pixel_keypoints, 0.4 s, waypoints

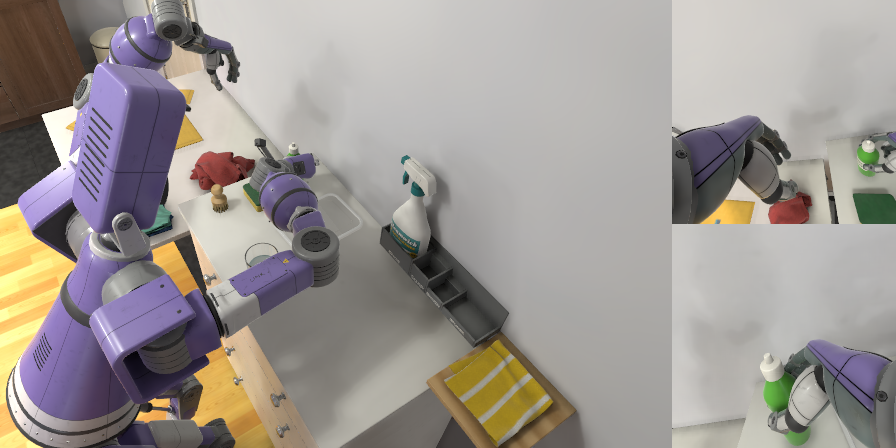R -113 -170 1378, -24 -10 96, 95 -20 22, 43, tips 14 14 124, 23 71 125, 6 74 124, -10 40 64. L -280 -362 1250, 5 71 70, -52 62 -59, 32, tips 15 -23 124, 23 -70 126, 6 -70 125, -10 -40 66. Base. Camera 1955, 2 -67 -74

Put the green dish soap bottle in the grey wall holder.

R463403445449405453467402449t503522497i499485497m500490498r500500496 L379217500t500501500i500500500m500500500r500500500
